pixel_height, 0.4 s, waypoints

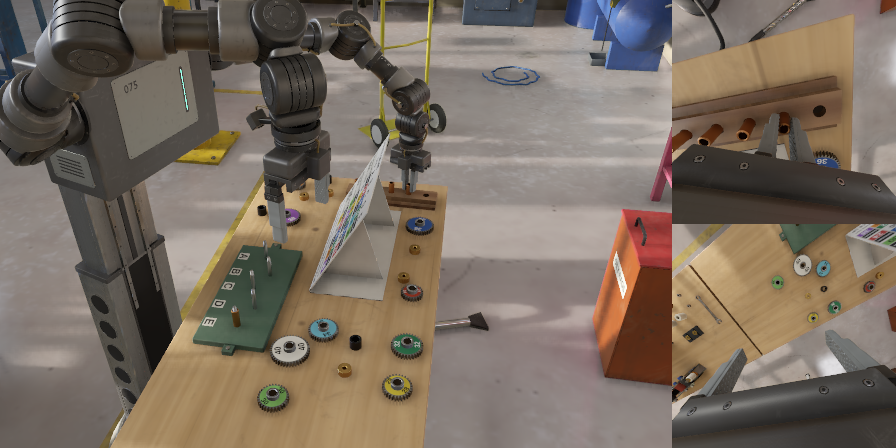R -65 514 781, 0 100 0, 49 0 87, 110. L 194 938 1561, 0 100 0, 79 0 -61, 15. Base. Camera 988, -1 56 83, 100 2 0

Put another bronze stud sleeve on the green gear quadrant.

R301213474 L414142206500500500485 B500500500
